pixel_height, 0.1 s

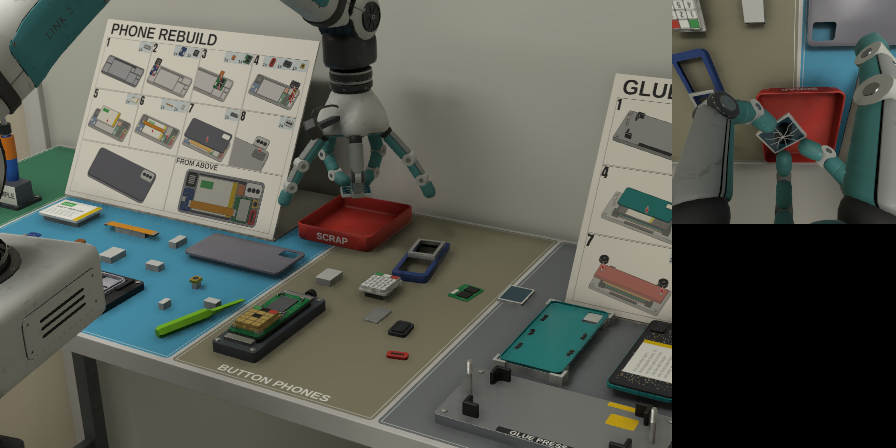R 4 566 1464, 0 100 -3, -5 3 100, 34, tips 0 -26 133, 101 -33 138, 14 20 132, -14 20 132, -100 -33 139. Base. Camera 644, -2 39 92, 100 4 0

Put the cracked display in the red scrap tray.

R362198057500509499497t500503499i500500500m500498499r500499500l501500501 B500500500
